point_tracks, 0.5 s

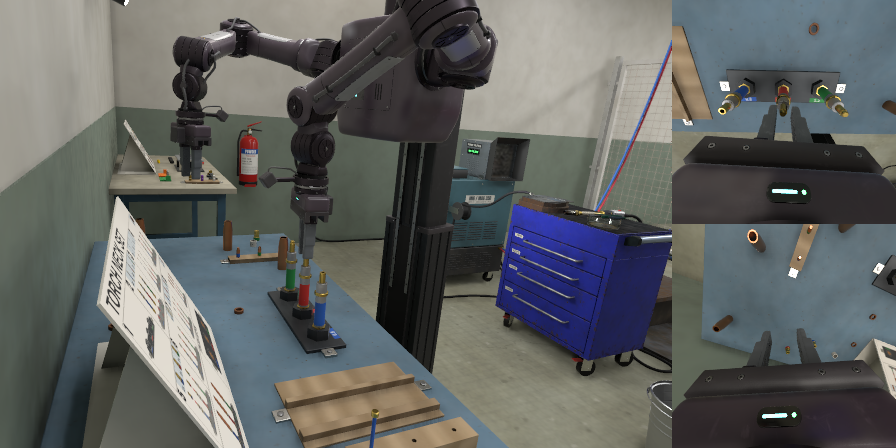R -366 -129 1122, -8 96 26, 75 22 -62, 36. L -61 53 899, -8 96 26, -34 -27 90, 20. Base. Camera 434, 8 -96 -25
0: (189.5, 123.3, 1.091)
1: (183.8, 170.2, 1.139)
2: (196.1, 173.6, 1.104)
10: (308.9, 191.0, 0.868)
11: (302.2, 246.2, 0.917)
12: (307.6, 252.6, 0.881)
base: (0.000, 0.000, 0.000)

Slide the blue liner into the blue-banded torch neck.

0: (189.4, 123.3, 1.091)
1: (183.7, 170.3, 1.139)
2: (196.0, 173.7, 1.105)
10: (317.0, 182.7, 0.800)
11: (306.7, 242.8, 0.848)
12: (318.3, 249.8, 0.813)
